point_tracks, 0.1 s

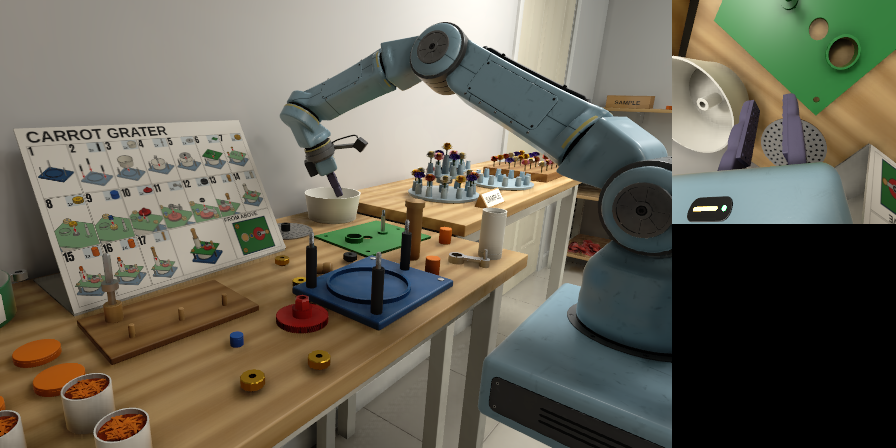R 4 -78 1059, 39 83 39, 8 39 -92, 25. Camera 328, 2 -96 -28
0: (315.7, 143.0, 1.013)
1: (336.0, 186.5, 1.080)
2: (337.5, 192.8, 1.039)

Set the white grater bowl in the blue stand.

0: (316.6, 141.5, 1.053)
1: (329.6, 184.8, 1.125)
2: (331.9, 191.2, 1.084)
